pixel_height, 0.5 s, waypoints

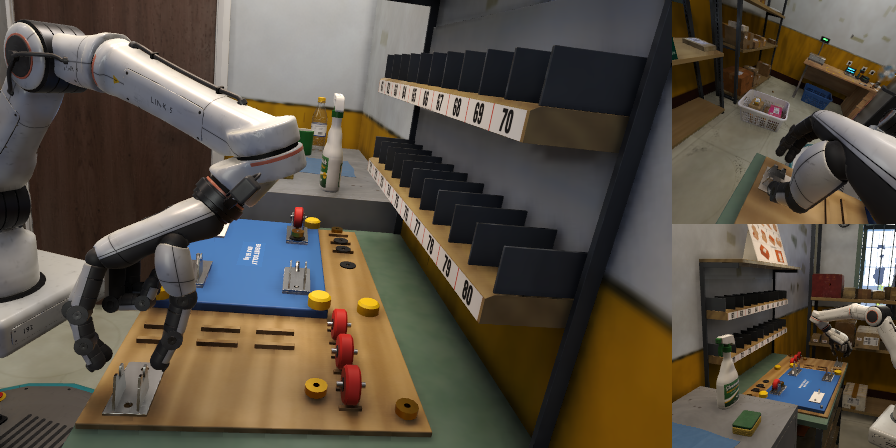R -203 344 483, 0 96 -28, -99 -2 -10, 46, tips 21 33 177, 34 100 178, 9 100 178, -14 57 94, -30 56 84. Base. Camera 423, 4 31 95, 99 -12 0

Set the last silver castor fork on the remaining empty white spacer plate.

R130380035500502500499t500501500i500500500m500501501r500500500l501499499 B500500500
